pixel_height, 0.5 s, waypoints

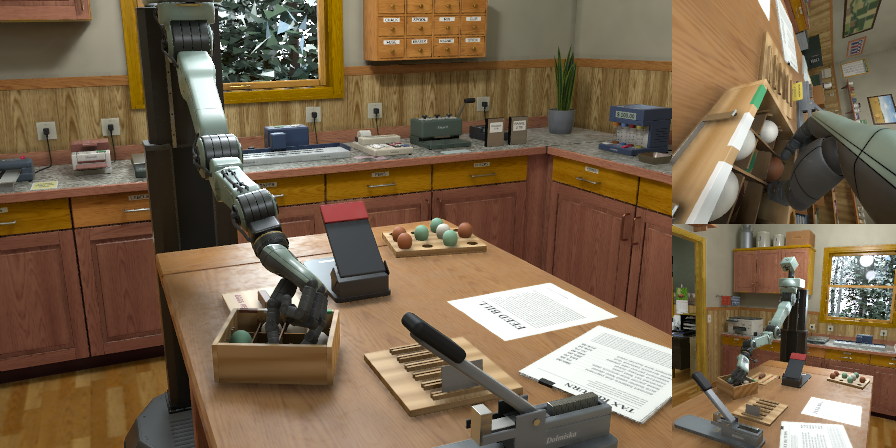R -91 506 1048, -23 79 -57, 92 -2 -38, 23, tips 20 27 149, 20 86 150, 8 52 89, -14 49 79. Base. Camera 574, -1 27 96, 100 2 0

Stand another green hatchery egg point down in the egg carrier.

R302290149502498499503t499499500i499501500m500500500r500500500 B500500500
